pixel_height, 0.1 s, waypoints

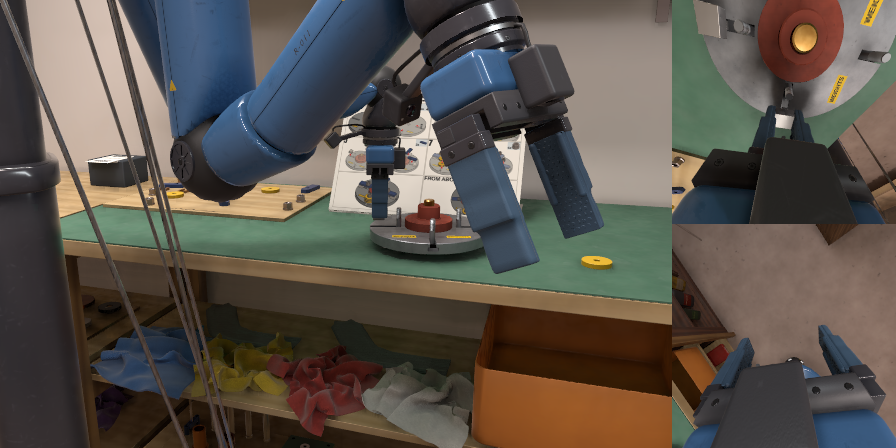R 141 113 393, 33 89 -31, -68 0 -73, 94. L 79 270 1110, 0 100 0, -7 0 -100, 25. Base. Camera 337, 0 26 97, 100 1 0

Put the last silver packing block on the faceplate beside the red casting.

R545231224 L379211061500500500475 B500500500
